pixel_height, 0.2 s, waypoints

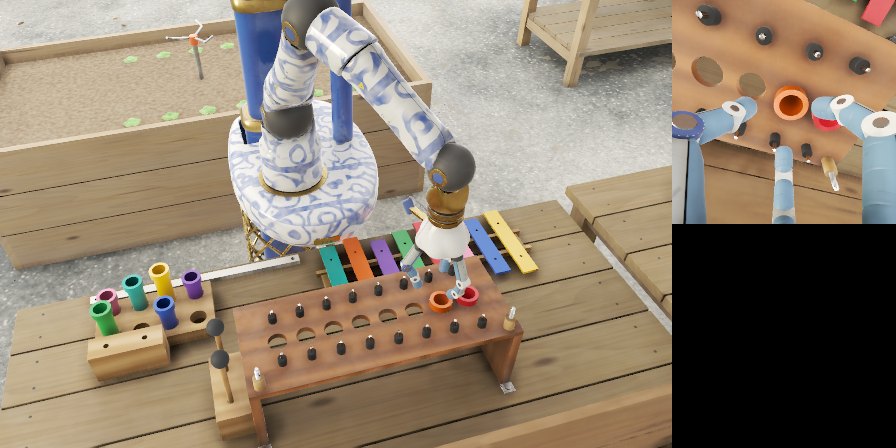R 161 807 736, 1 100 -1, 100 -1 9, 55, tips 0 -35 147, 31 18 146, -31 17 147. Base. Camera 1040, -2 67 74, 100 3 0

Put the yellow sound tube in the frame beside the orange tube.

R382271247501501501501t500500500i500500500m500500500 B501499500
